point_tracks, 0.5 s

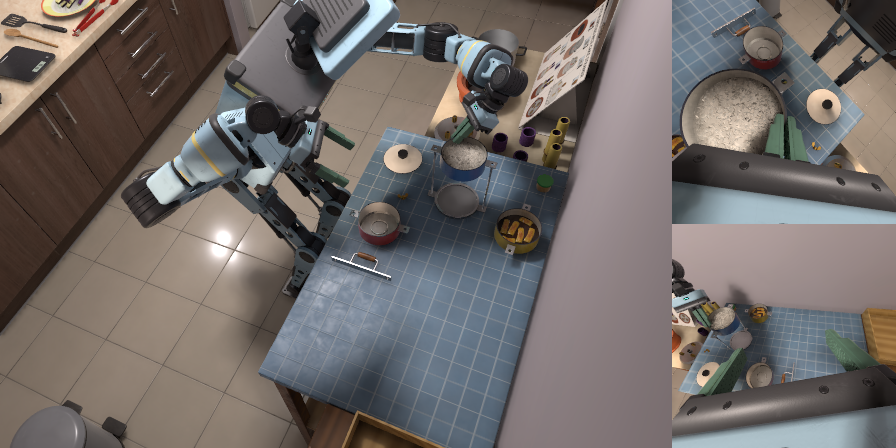R 21 -135 1217, 83 44 34, -12 75 -65, 110. L 336 -240 1541, -49 60 63, -22 -79 57, 4. Base. Camera 1376, -9 -57 -82
0: (297.6, 134.5, 1.175)
1: (347.7, 142.0, 1.259)
2: (340.9, 182.3, 1.175)
10: (484.9, 104.9, 1.465)
11: (454.8, 133.6, 1.548)
12: (457.7, 139.6, 1.534)
base: (0.000, 0.000, 0.000)

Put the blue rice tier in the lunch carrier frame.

0: (297.5, 134.5, 1.175)
1: (347.6, 142.0, 1.259)
2: (340.8, 182.3, 1.175)
10: (483.8, 110.2, 1.482)
11: (454.5, 139.0, 1.564)
12: (456.9, 144.0, 1.552)
